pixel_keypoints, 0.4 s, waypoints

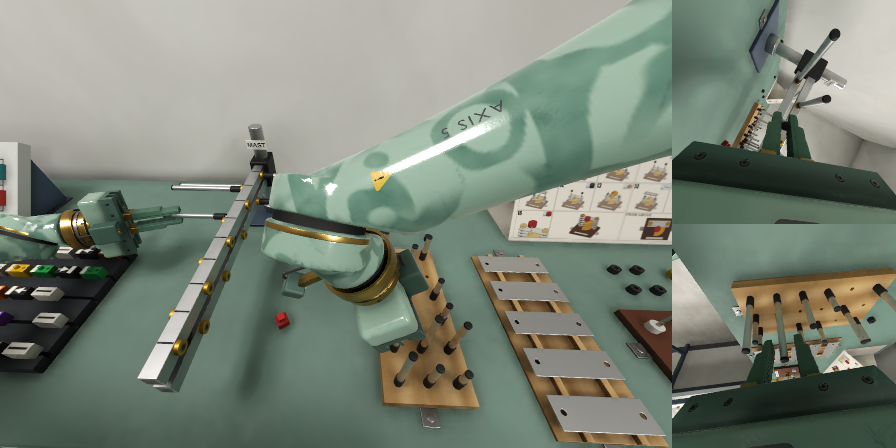R 93 120 317, 50 58 64, -13 -67 73, 28. L -315 -17 479, 91 -18 36, 1 -88 -47, 9. Base. Head 17 43. Camera 429, 0 -73 -68

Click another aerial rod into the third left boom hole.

R532574501577665500564612500 L263503500339478504342493495 B500500500
